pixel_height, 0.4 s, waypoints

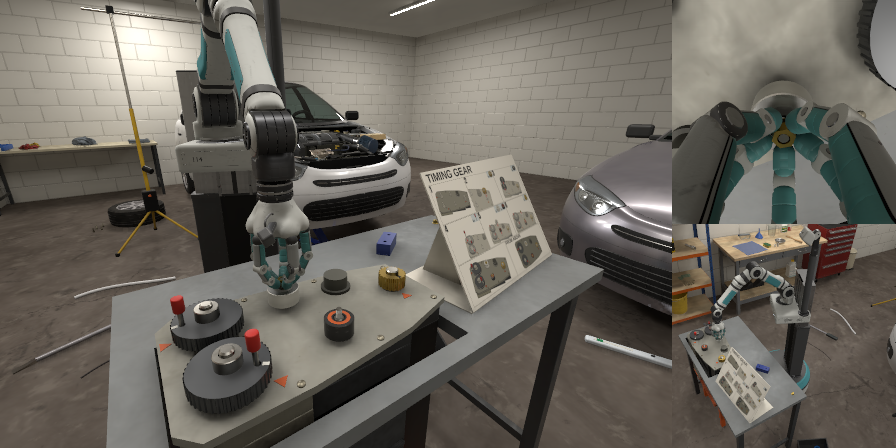R -103 282 519, 0 100 0, -60 -1 80, 16, tips 0 -17 148, 15 -5 147, 9 12 147, -9 13 146, -16 -6 146. Base. Camera 385, -1 33 94, 100 2 0

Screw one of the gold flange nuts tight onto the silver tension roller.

R281276103500500500513t500493499i506498499m504505499r496505500l494498500 B500501500
